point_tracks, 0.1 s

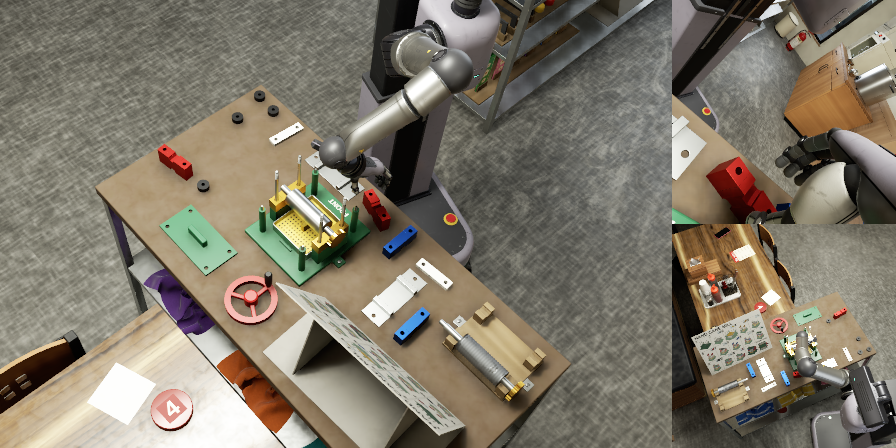R 74 -90 1892, -1 62 79, 86 -39 32, 46, tips 13 10 104, 18 68 105, 4 69 105, -10 69 102. Base. Camera 1646, 6 -54 -84
0: (368.8, 149.4, 1.797)
1: (354.6, 190.0, 1.882)
2: (378.4, 179.4, 1.902)
3: (0.013, 0.010, 0.104)
4: (0.018, 0.068, 0.105)
5: (0.004, 0.069, 0.105)
6: (-0.010, 0.069, 0.102)
base: (0.000, 0.000, 0.000)

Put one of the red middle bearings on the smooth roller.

0: (379.0, 162.4, 1.830)
1: (364.3, 201.8, 1.914)
2: (388.8, 192.3, 1.933)
4: (0.018, 0.069, 0.105)
